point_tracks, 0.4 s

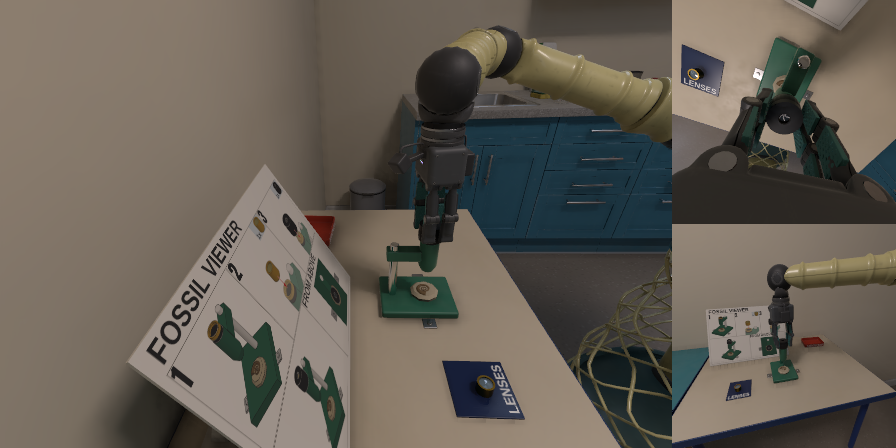R 168 2 571, 6 87 50, -5 -49 87, 39. Camera 456, -4 -87 -49
0: (438.8, 157.6, 0.511)
1: (437.4, 233.1, 0.545)
2: (426.8, 216.2, 0.596)

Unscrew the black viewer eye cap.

0: (437.0, 157.0, 0.512)
1: (448.6, 230.4, 0.549)
2: (412.1, 218.4, 0.591)
